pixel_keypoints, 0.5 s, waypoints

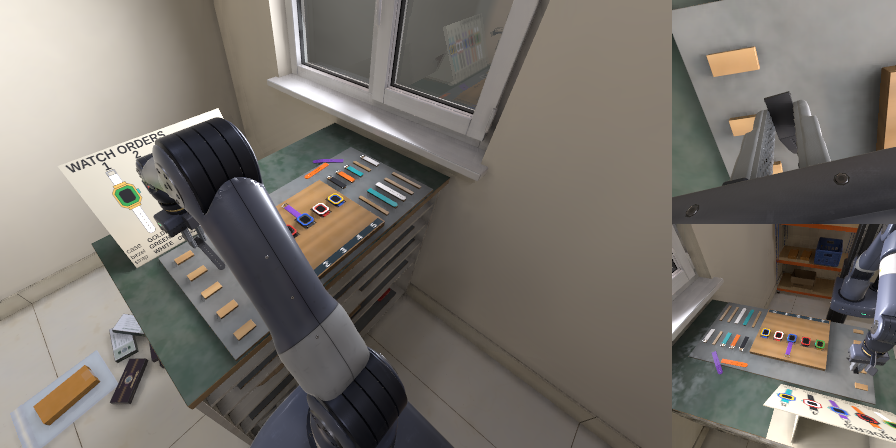R -363 41 771, 0 69 73, 60 -58 55, 19. Base. Head -43 46. Camera 1530, 0 -69 -72

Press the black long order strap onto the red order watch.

R385438490393498493402487488
